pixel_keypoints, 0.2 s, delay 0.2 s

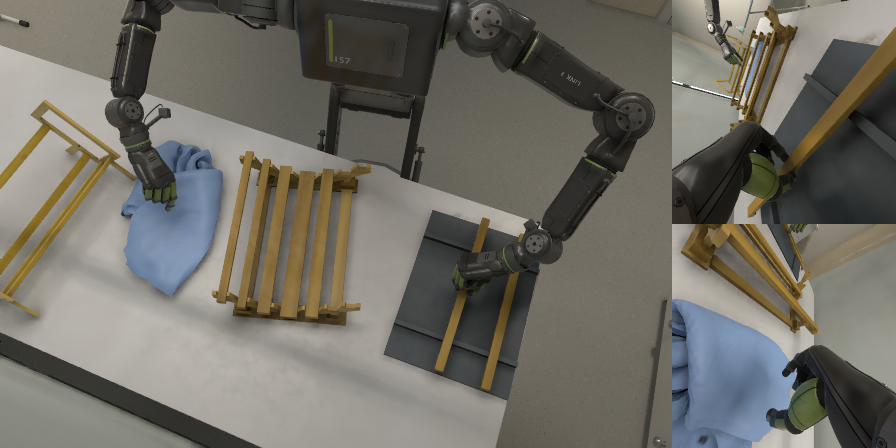R -433 -61 1327, -26 70 66, 79 55 -28, 34, tips 15 13 125, 15 80 125, 6 43 75, -10 40 67, -21 39 60. L 301 150 1276, -16 75 64, 93 33 -15, 6, tips 15 -31 124, 16 -61 125, 7 -44 69, -10 -40 61, -21 -40 55. Base. Camera 2009, -1 -44 -90

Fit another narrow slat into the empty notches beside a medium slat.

R325404500316453499329469501t500500500i500500500m500500500r500500499l500500499 L623509468612570470603566469t502484495i502515495m500500497r500500497l500500497 B500500500
